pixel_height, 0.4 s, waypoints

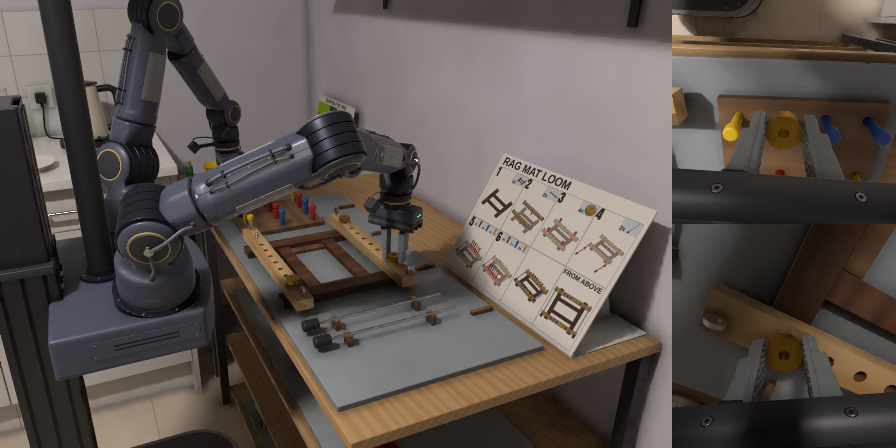R 123 570 1202, 0 100 0, -82 0 58, 29. L -292 531 1518, 0 100 1, -35 0 94, 29. Base. Camera 645, -1 38 93, 100 1 0

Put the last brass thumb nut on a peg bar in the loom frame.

R393254076501500500489 L244204121499495500490 B500500500
